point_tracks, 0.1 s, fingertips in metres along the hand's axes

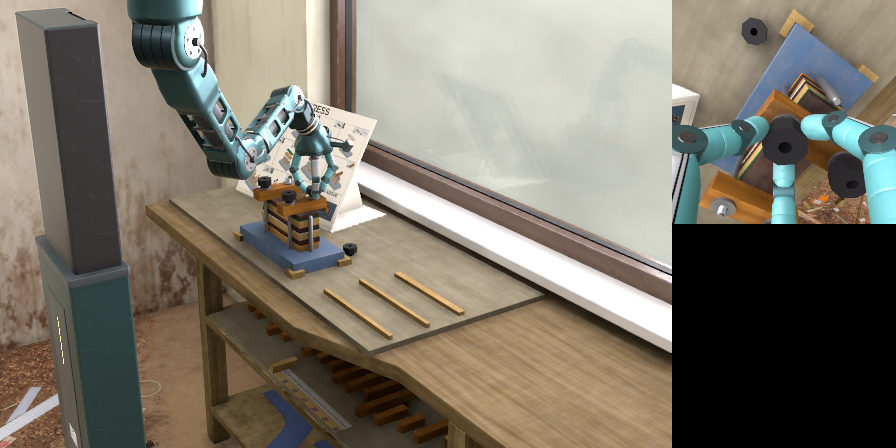R -54 -88 2193, 1 93 38, -81 23 -54, 30, tips 0 -22 151, 21 12 151, -20 12 152. Base. Camera 926, 0 -93 -37
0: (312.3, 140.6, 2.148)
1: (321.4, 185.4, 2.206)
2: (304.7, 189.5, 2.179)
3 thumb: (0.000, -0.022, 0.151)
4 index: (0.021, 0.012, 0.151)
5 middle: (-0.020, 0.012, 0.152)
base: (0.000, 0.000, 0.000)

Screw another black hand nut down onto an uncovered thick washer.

0: (313.1, 140.2, 2.148)
1: (319.4, 185.8, 2.201)
2: (307.5, 188.3, 2.184)
3 thumb: (0.000, 0.001, 0.138)
4 index: (-0.010, -0.006, 0.130)
5 middle: (0.012, -0.006, 0.130)
